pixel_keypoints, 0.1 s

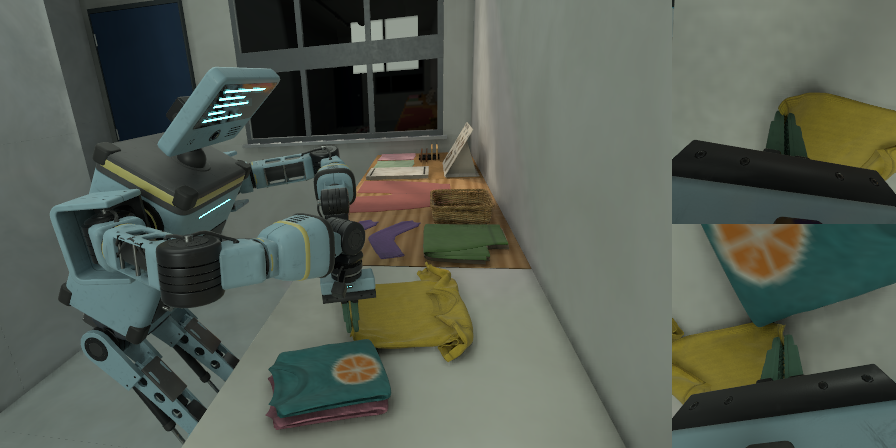R 35 220 912, 11 94 32, -99 12 -1, 4. L 19 139 1158, 10 95 29, 99 -11 1, 3. Base. Camera 556, -7 -95 -31

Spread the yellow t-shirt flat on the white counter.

R508553486522627489513628490 L503492497512555492507556493 B500500500
